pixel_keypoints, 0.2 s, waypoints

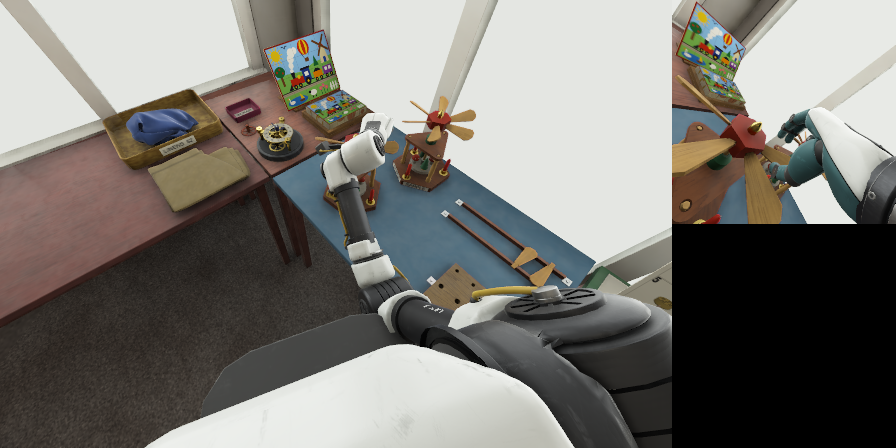R 107 -232 720, 27 9 96, 11 -99 6, 40, tips 15 19 124, 24 74 125, 7 74 125, -10 41 65, -21 39 59. Base. Camera 732, 0 -55 -83

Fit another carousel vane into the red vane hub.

R538345492539393496542357496t500500500i500500500r500500498l500500500 B500500500
